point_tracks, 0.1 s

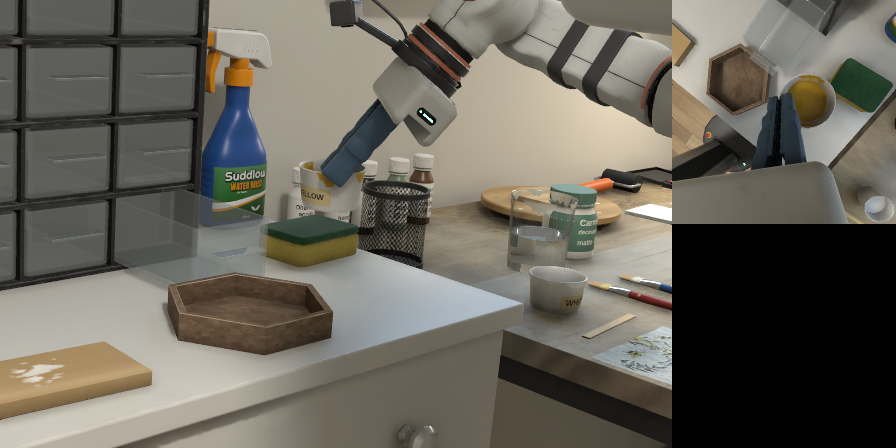R 2 -52 1032, -65 73 18, -11 -33 94, 4. Camera 321, 8 -97 -24
0: (423.4, 68.3, 1.010)
1: (338.1, 170.1, 1.020)
2: (335.4, 162.9, 1.043)

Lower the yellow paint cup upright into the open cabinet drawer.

0: (379.0, 64.6, 1.008)
1: (293.8, 166.0, 1.019)
2: (291.7, 159.9, 1.038)
